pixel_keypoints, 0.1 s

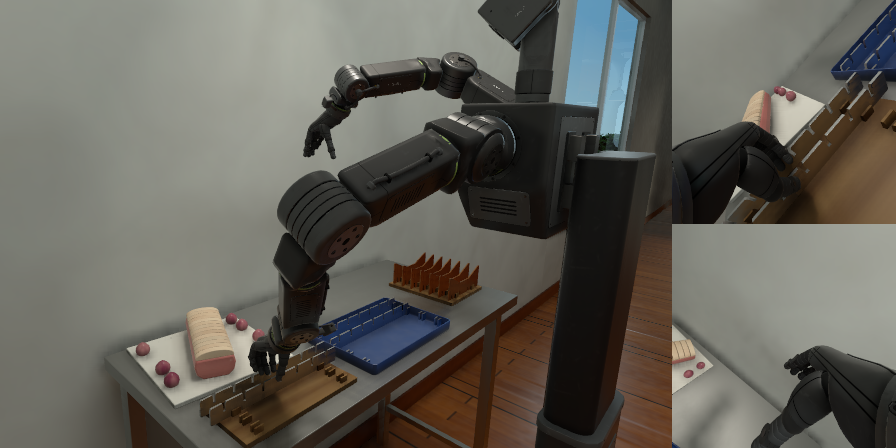R -44 -184 1182, -1 97 22, -73 -16 67, 81, tips 13 -10 103, 18 89 104, 3 90 105, -11 90 102, -24 88 86. L -128 309 935, -7 95 31, 59 29 -75, 17, tips 13 -25 105, 18 -54 106, 3 -54 106, -11 -54 102, -23 -56 92. Base. Camera 572, 2 -97 -23

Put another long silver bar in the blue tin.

R483325500496397500470393500 L440654503443736503434722502t500500500i500500500m500500500r500500500l500500500 B500500500
